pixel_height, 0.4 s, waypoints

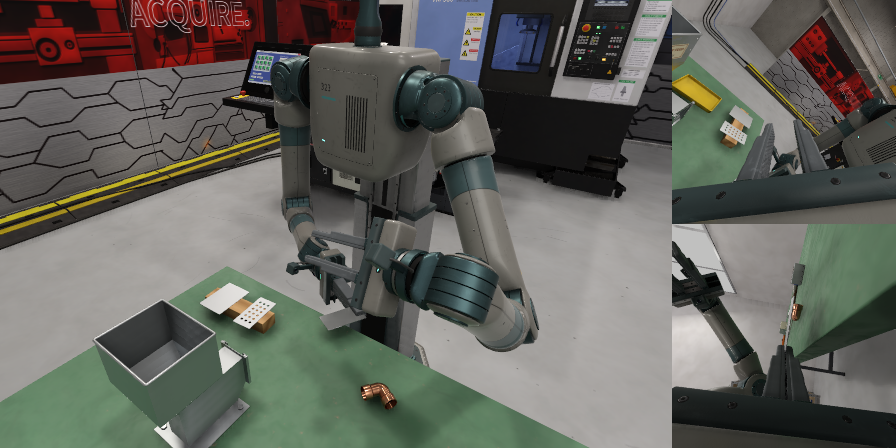R 57 558 628, 42 -2 -91, -2 100 -3, 0. L -25 339 538, -68 22 69, 25 -82 51, 32. Camera 593, 1 48 88, 100 -1 0

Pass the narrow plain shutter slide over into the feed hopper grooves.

R336269153462482524501 L316247253
